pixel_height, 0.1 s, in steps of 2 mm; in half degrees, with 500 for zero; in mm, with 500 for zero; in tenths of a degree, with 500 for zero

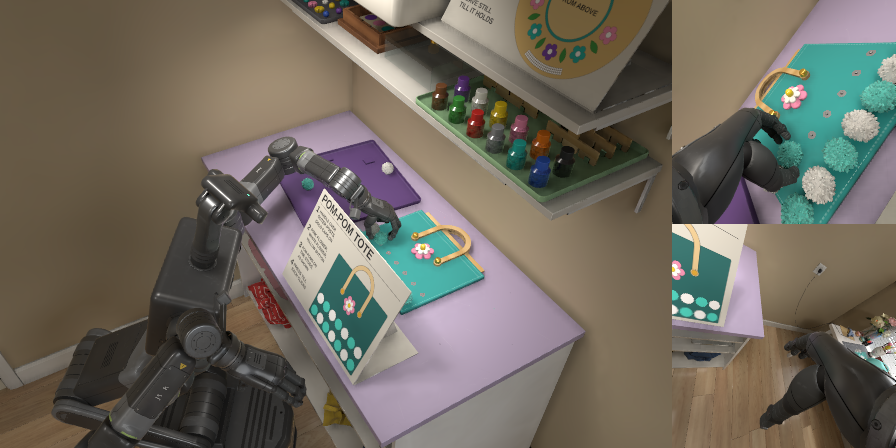R -156 1017 620, 0 100 0, 100 0 -6, 96, tips 15 -12 123, 21 106 124, 4 106 125, -13 107 122, -28 104 102. L 104 1212 1250, 0 100 0, -100 0 -6, 43, tips 15 -18 124, 24 -75 125, 6 -76 125, -10 -42 58, -22 -40 52. Base. Camera 2060, -2 68 73, 100 3 0

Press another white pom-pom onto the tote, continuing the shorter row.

R270387522 L381225435500500500502t500501500i500498500m500500500r500500502l501502504 B500500500
